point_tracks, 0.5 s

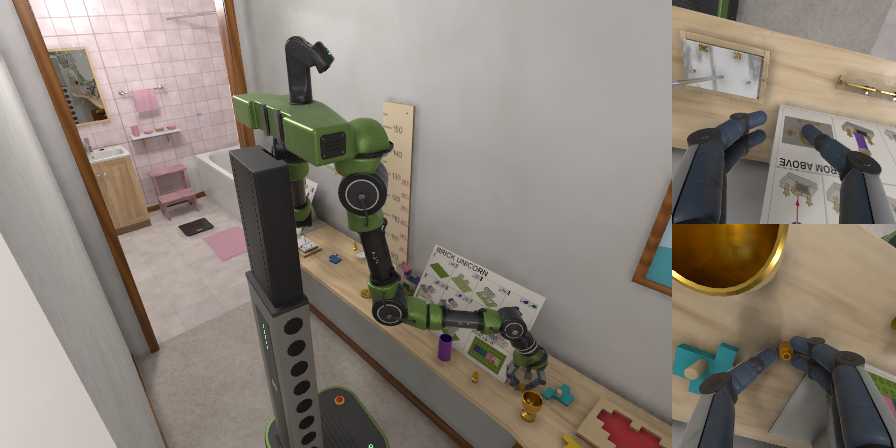R 572 491 1156, 4 88 47, -92 -15 37, 14, tips 0 -16 145, 12 15 147, -12 14 147. L -228 -74 2000, 5 88 47, -70 -31 65, 37, tips 0 28 146, 12 -27 147, -12 -27 146. Base. Camera 1893, -5 -88 -47
0: (529.5, 355.4, 1.099)
1: (527.7, 385.1, 1.150)
2: (515.7, 381.7, 1.162)
3: (0.000, -0.016, 0.145)
4: (0.012, 0.015, 0.147)
5: (-0.012, 0.014, 0.147)
10: (289.6, 188.2, 1.944)
11: (288.6, 207.6, 2.019)
12: (295.3, 210.6, 1.982)
13: (0.000, 0.028, 0.146)
14: (0.012, -0.027, 0.147)
15: (-0.012, -0.027, 0.146)
base: (0.000, 0.000, 0.000)

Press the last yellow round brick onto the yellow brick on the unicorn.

0: (529.5, 355.4, 1.099)
1: (525.4, 384.4, 1.152)
2: (518.2, 382.4, 1.159)
3: (0.000, -0.011, 0.145)
4: (0.012, 0.008, 0.146)
5: (-0.012, 0.009, 0.146)
10: (289.6, 188.1, 1.944)
11: (288.6, 207.5, 2.019)
12: (295.4, 210.6, 1.982)
